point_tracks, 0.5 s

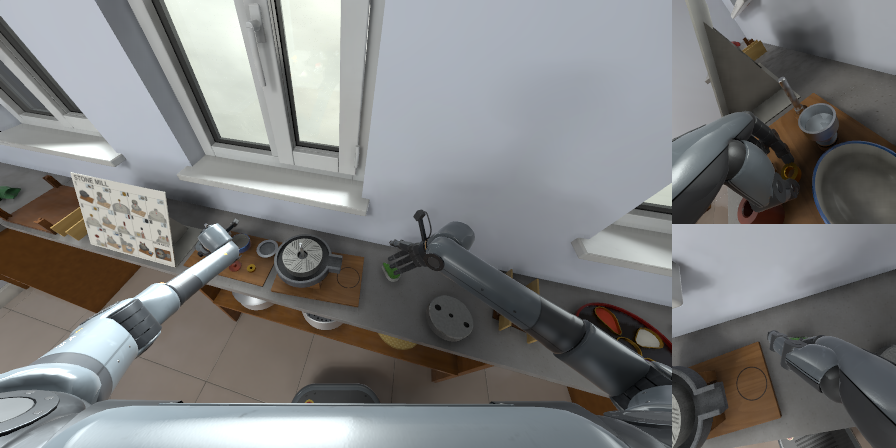R 156 119 685, -81 44 37, 47 11 88, 9, tips 71 87 86, 30 110 119, 6 116 126, -18 109 121. L -463 111 889, 4 56 82, 94 26 -22, 8, tips 16 -28 123, 25 -62 125, 6 -44 67, -13 -41 59. Base. Head 0 50. Camera 781, 0 -64 -77
0: (424.0, 246.2, 0.640)
1: (384.9, 262.3, 0.672)
2: (387.4, 261.9, 0.698)
3: (0.071, 0.087, 0.086)
4: (0.030, 0.110, 0.119)
5: (0.006, 0.116, 0.126)
6: (-0.018, 0.109, 0.121)
10: (202.5, 235.2, 0.790)
11: (221.3, 251.9, 0.886)
12: (215.5, 249.9, 0.892)
13: (0.016, -0.028, 0.123)
14: (0.025, -0.062, 0.125)
15: (0.006, -0.044, 0.067)
16: (-0.013, -0.041, 0.059)
base: (0.000, 0.000, 0.000)
head: (0.002, 0.873)

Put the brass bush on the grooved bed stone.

0: (424.0, 246.3, 0.639)
1: (384.9, 262.4, 0.672)
2: (387.4, 262.0, 0.697)
4: (0.029, 0.110, 0.119)
6: (-0.019, 0.109, 0.121)
10: (201.5, 222.6, 0.726)
11: (220.9, 242.2, 0.822)
12: (217.0, 240.1, 0.828)
13: (0.019, -0.038, 0.121)
14: (0.024, -0.053, 0.122)
15: (0.006, -0.045, 0.064)
16: (-0.013, -0.043, 0.056)
head: (0.005, 0.872)
